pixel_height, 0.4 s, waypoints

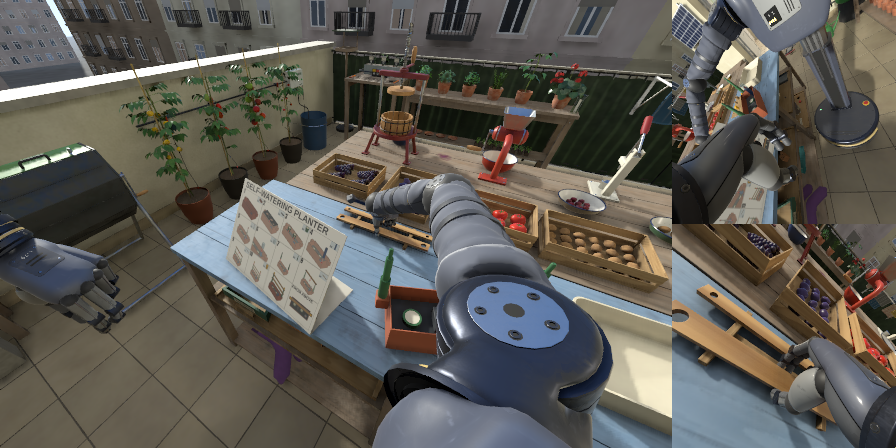R 170 660 738, 1 100 0, 52 0 86, 29, tips 15 25 124, 24 69 126, 6 70 125, -10 41 62, -21 40 56. L -376 370 206, 0 100 0, -98 0 19, 31, tips 16 -24 125, 24 -70 126, 6 -70 125, -10 -40 66, -21 -39 59. Base. Head -46 40. Camera 685, 0 65 76, 100 0 0

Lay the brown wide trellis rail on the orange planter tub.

R380220071500479500485t501514497i499493498m499494498r500500496l500501497 L093318315500500500501i500500500m500500500r500500500l500500499 B500500500
